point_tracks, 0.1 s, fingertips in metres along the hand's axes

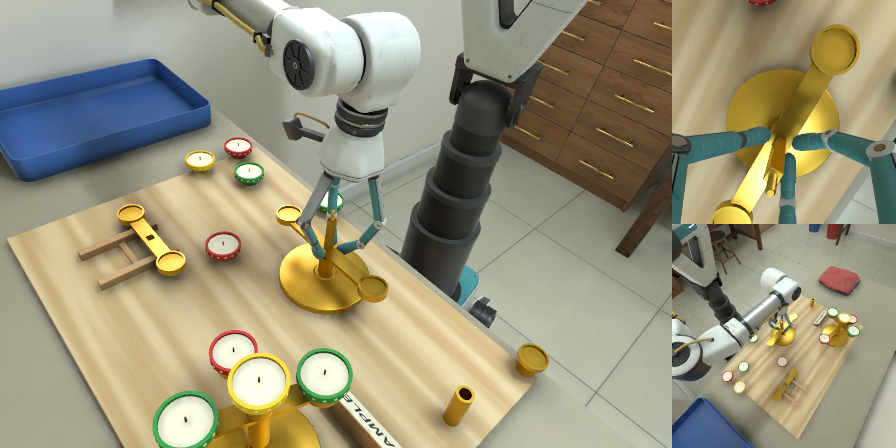R -6 33 705, -16 74 65, 75 -33 57, 19, tips 0 -21 199, 9 10 197, -9 10 197. Base. Camera 572, 11 -73 -67
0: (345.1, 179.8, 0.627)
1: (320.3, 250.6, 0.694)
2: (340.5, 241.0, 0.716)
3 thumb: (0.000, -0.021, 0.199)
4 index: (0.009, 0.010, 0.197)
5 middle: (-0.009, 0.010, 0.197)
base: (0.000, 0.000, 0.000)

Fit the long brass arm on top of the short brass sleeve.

0: (344.6, 183.4, 0.632)
1: (319.8, 253.5, 0.698)
2: (340.2, 243.8, 0.721)
3 thumb: (0.000, -0.022, 0.199)
4 index: (0.010, 0.010, 0.197)
5 middle: (-0.010, 0.011, 0.197)
